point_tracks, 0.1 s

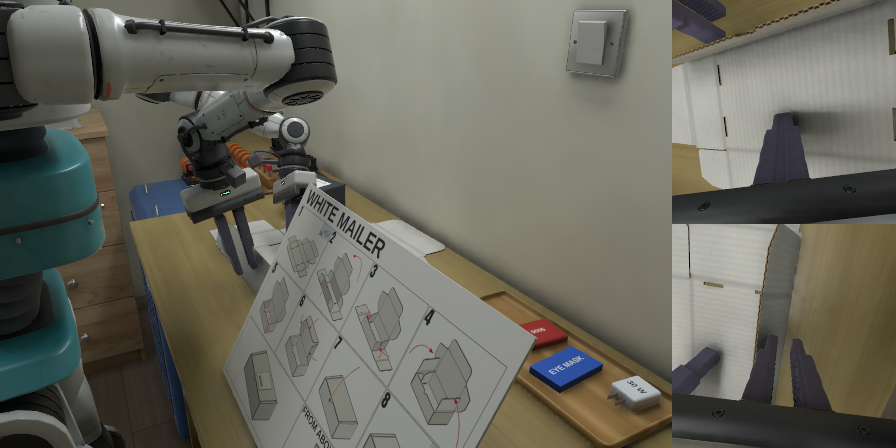R -167 73 985, 19 87 45, -87 36 -34, 17. L -86 68 1096, 1 99 -13, -44 12 89, 0. Base. Camera 494, -3 -92 -38
0: (225.2, 204.8, 0.931)
1: (252.8, 259.2, 0.992)
2: (234.1, 267.0, 0.979)
10: (293.0, 198.1, 1.112)
11: (290.9, 256.6, 1.105)
12: (294.6, 255.9, 1.087)
base: (0.000, 0.000, 0.000)

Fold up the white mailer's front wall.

0: (217.4, 210.3, 0.905)
1: (249.6, 266.6, 0.968)
2: (208.5, 279.2, 0.938)
10: (291.4, 202.1, 1.113)
11: (288.3, 260.5, 1.106)
12: (291.9, 259.9, 1.088)
